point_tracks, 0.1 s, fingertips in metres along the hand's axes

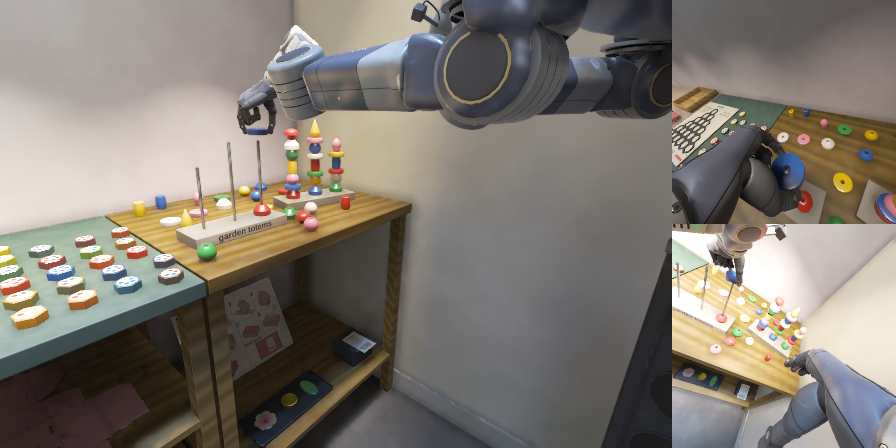R 178 -288 845, -1 95 32, -58 -27 77, 96, tips 15 -12 123, 21 106 124, 4 106 125, -13 107 122, -28 104 102. L -208 -252 930, -5 76 65, 100 -2 10, 32, tips 15 -15 124, 15 -79 125, 6 -45 62, -10 -42 56, -22 -42 51. Base. Camera 1172, 1 -95 -32
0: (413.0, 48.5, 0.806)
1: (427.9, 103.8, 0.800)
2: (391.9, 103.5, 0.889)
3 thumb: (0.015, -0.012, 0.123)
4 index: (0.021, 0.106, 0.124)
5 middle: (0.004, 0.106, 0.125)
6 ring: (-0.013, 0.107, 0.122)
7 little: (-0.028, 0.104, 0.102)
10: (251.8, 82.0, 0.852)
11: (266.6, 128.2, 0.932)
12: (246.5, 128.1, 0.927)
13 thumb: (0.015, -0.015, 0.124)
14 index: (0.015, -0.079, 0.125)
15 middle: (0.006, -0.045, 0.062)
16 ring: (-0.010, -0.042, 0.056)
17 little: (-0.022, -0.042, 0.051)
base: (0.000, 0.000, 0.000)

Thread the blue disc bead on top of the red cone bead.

0: (413.0, 48.5, 0.806)
1: (427.9, 103.8, 0.801)
2: (391.9, 103.4, 0.890)
10: (251.4, 85.6, 0.855)
11: (263.3, 131.2, 0.935)
12: (249.1, 131.1, 0.931)
13 thumb: (0.016, -0.033, 0.121)
14 index: (0.017, -0.062, 0.123)
16 ring: (-0.011, -0.042, 0.056)
17 little: (-0.021, -0.041, 0.052)
